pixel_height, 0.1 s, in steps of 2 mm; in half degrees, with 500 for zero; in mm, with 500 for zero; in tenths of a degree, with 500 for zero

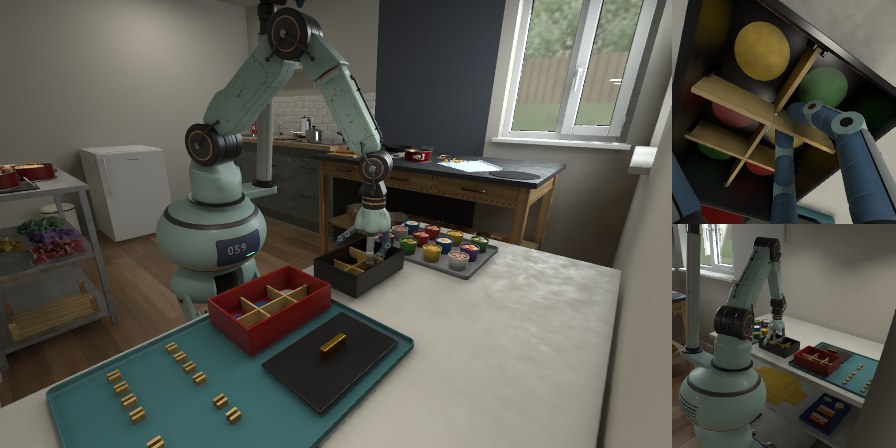R 94 375 791, -1 100 2, 75 2 -66, 73, tips 0 -111 126, 11 6 146, -8 5 144. Base. Camera 1194, 0 33 94, 100 0 0

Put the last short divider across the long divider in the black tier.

R370259409500500500504t500500500i503502500m497502500 B500500500
